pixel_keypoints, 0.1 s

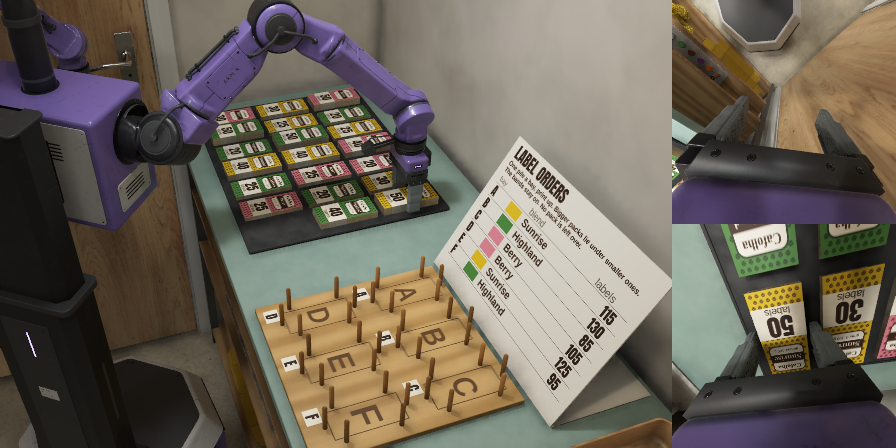R 153 -61 1616, 0 79 61, -33 -58 75, 69. L -593 -237 1758, 0 79 61, -84 -34 43, 94. Base. Camera 1831, 0 -79 -62

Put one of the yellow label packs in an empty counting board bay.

R572389501577475501561442501 L241282500 B500500500
